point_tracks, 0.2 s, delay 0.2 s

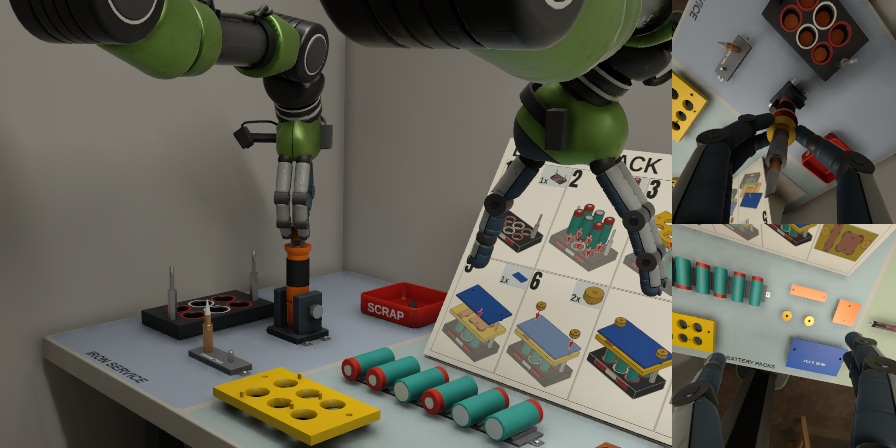R 192 32 745, 1 97 24, 87 11 -49, 126, tips 0 -75 146, 12 74 147, -12 74 147. L -49 2 1155, -2 99 12, 17 -11 98, 19, tips 0 18 144, 12 -18 146, -12 -18 146. Base. Camera 1178, 1 -98 -20
0: (569.3, 118.9, 0.717)
1: (480.3, 250.8, 0.781)
2: (652.8, 272.7, 0.710)
3: (0.000, -0.075, 0.146)
4: (0.012, 0.074, 0.147)
5: (-0.012, 0.074, 0.147)
10: (298.9, 132.5, 1.141)
11: (300.3, 223.1, 1.175)
12: (294.1, 226.5, 1.136)
13: (0.000, 0.018, 0.144)
14: (0.012, -0.018, 0.146)
15: (-0.012, -0.018, 0.146)
base: (0.000, 0.000, 0.000)

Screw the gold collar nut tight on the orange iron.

0: (569.4, 118.9, 0.717)
1: (480.3, 250.8, 0.781)
2: (652.9, 272.8, 0.710)
10: (295.8, 132.3, 1.141)
11: (294.2, 222.6, 1.178)
12: (299.6, 226.8, 1.132)
13: (0.000, 0.023, 0.144)
14: (0.012, -0.022, 0.146)
15: (-0.012, -0.023, 0.146)
